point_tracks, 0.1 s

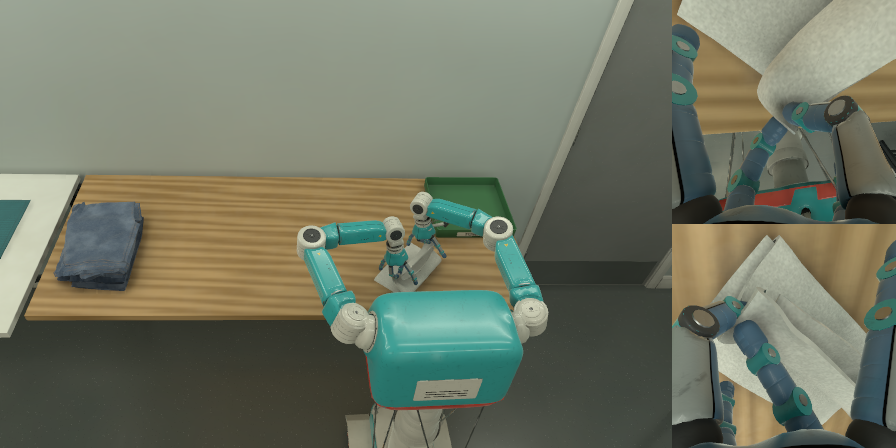R 341 98 2122, 15 80 59, -62 54 -57, 0, tips 0 -31 122, 84 0 118, 0 -31 103, -75 0 122. L 226 187 2018, 14 79 60, 62 -54 56, 0, tips 0 8 119, 76 0 122, 0 -5 118, -75 0 122. Base. Camera 1643, 4 -70 -71
0: (422.1, 223.6, 2.052)
1: (425.4, 247.0, 2.128)
2: (422.6, 250.0, 2.117)
3: (0.000, -0.031, 0.122)
4: (0.084, 0.000, 0.118)
5: (0.000, -0.031, 0.103)
6: (-0.075, 0.000, 0.122)
10: (394.4, 249.2, 1.946)
11: (398.5, 272.5, 2.024)
12: (395.4, 275.8, 2.012)
13: (0.000, 0.008, 0.119)
14: (0.076, 0.000, 0.122)
15: (0.000, -0.005, 0.118)
16: (-0.075, 0.000, 0.122)
base: (0.000, 0.000, 0.000)

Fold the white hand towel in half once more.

0: (421.1, 223.9, 2.056)
1: (424.4, 247.2, 2.132)
2: (421.6, 250.1, 2.121)
3: (0.000, -0.002, 0.107)
4: (0.085, 0.000, 0.117)
5: (0.000, -0.039, 0.092)
10: (393.4, 249.4, 1.950)
11: (397.5, 272.9, 2.027)
12: (394.5, 276.1, 2.015)
13: (0.000, -0.015, 0.100)
14: (0.076, 0.000, 0.121)
15: (0.000, 0.025, 0.088)
base: (0.000, 0.000, 0.001)
